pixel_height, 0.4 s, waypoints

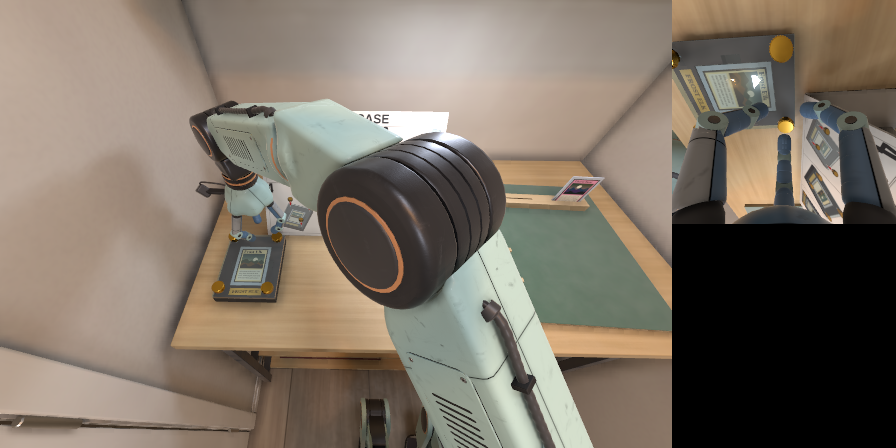R -174 490 375, 1 100 1, 56 -1 83, 43, tips 0 -29 146, 26 15 146, -25 15 146. Base. Camera 570, 0 79 62, 100 0 0

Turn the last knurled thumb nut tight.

R247227080499407500501t500500500i501500500m500500500 B500500500
